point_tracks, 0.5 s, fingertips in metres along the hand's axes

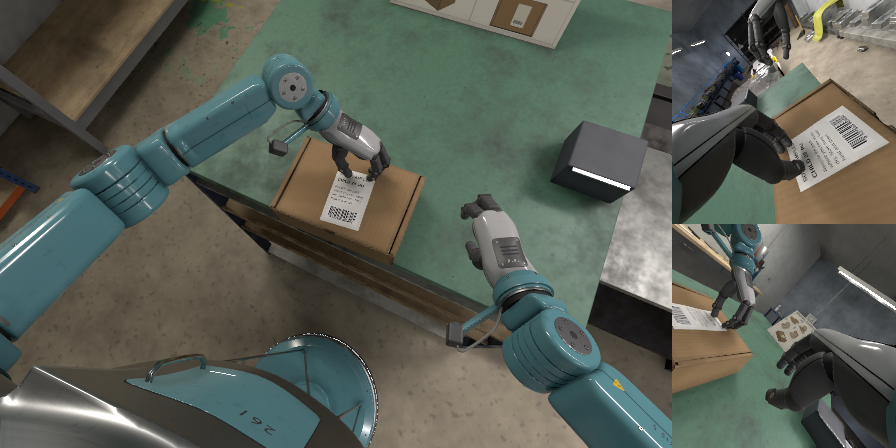R 211 11 561, 5 -10 99, -7 -99 -10, 34, tips 15 22 124, 21 72 126, 4 71 125. L 46 -99 680, 11 40 91, -96 -19 20, 27, tips 21 -26 125, 21 -67 125, 4 -67 126. Base. Camera 707, -8 -33 -94
0: (501.1, 241.9, 0.442)
1: (470.5, 247.0, 0.564)
2: (469.3, 212.7, 0.559)
3 thumb: (0.015, 0.022, 0.124)
4 index: (0.021, 0.072, 0.126)
5 middle: (0.004, 0.071, 0.125)
10: (355.5, 130.6, 0.571)
11: (347.2, 168.7, 0.685)
12: (371.1, 172.6, 0.676)
13 thumb: (0.021, -0.026, 0.125)
14 index: (0.021, -0.067, 0.125)
15 middle: (0.004, -0.067, 0.126)
base: (0.000, 0.000, 0.000)

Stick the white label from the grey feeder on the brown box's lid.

0: (501.1, 241.0, 0.443)
1: (470.5, 246.3, 0.565)
2: (469.3, 212.2, 0.559)
3 thumb: (0.015, 0.023, 0.124)
10: (355.5, 130.1, 0.578)
11: (346.0, 167.5, 0.693)
12: (372.0, 172.2, 0.683)
13 thumb: (0.011, -0.021, 0.125)
